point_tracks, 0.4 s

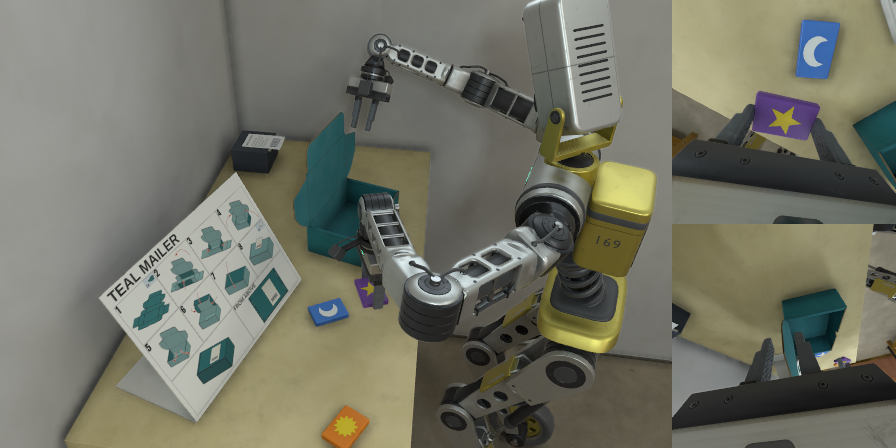R 68 -267 1580, -22 96 18, 91 27 -32, 30. L 77 137 1240, 0 79 61, -22 -60 77, 77. Base. Camera 960, 0 -79 -62
0: (370.5, 79.4, 1.558)
1: (351.9, 122.1, 1.588)
2: (369.0, 126.0, 1.572)
10: (373.5, 244.4, 1.166)
11: (365.3, 272.6, 1.277)
12: (377.7, 304.1, 1.202)
base: (0.000, 0.000, 0.000)

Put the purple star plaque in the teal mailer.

0: (370.6, 79.4, 1.558)
1: (351.9, 122.1, 1.588)
2: (369.0, 126.0, 1.572)
10: (361.4, 215.6, 1.204)
11: (346.8, 248.4, 1.307)
12: (373.6, 271.2, 1.248)
